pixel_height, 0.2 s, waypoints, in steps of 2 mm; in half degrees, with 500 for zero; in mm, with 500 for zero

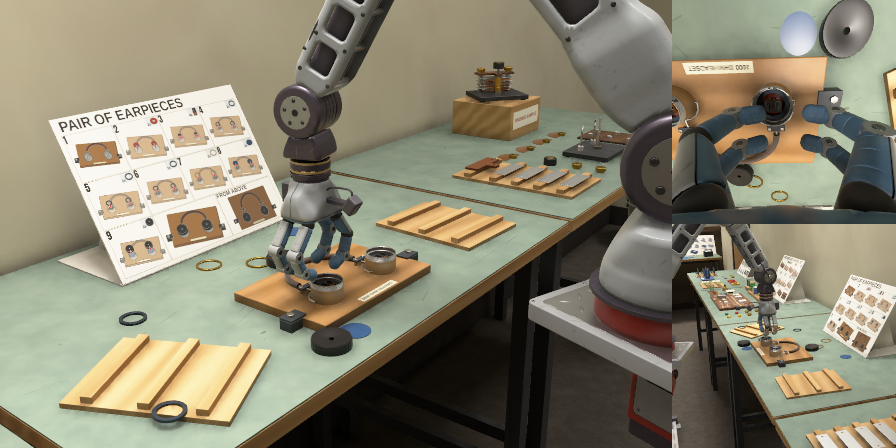R -43 454 1051, 0 100 0, -63 0 -78, 36, tips 19 -26 131, 18 26 131, -18 26 131, -18 -26 131. Camera 1336, -1 34 94, 100 2 0

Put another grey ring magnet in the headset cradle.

R277268445500500500501t500500500i500500500m500500500r500500500
